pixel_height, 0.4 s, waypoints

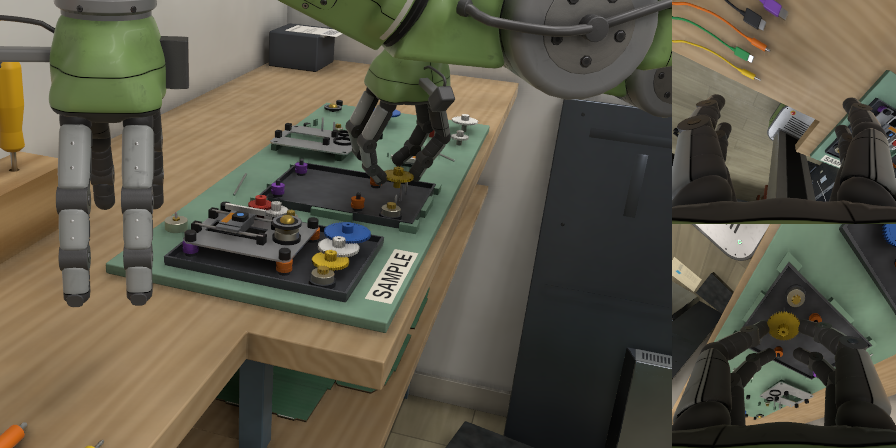R 85 308 896, -7 98 17, -92 0 -39, 29, tips 18 -22 147, 18 23 146, -18 19 145, -18 -18 145. L -136 232 498, 0 100 0, -15 0 99, 126, tips 18 74 147, 18 -74 147, -18 -74 147, -18 74 147. Base. Camera 374, 2 40 92, 100 -6 0

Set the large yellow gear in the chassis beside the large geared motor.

R391168062499500500485t500503499i500495499m500500499r500500499 L118231143 B500500500
